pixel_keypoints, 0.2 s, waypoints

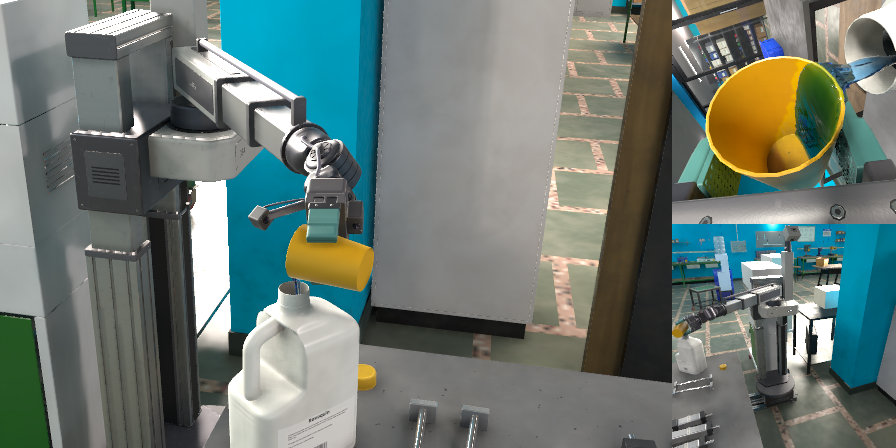R -15 41 1050, -6 67 -74, 5 74 67, 66. Base. Camera 773, 2 -92 -39

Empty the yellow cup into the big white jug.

R492456500482510501489577498 B500501500
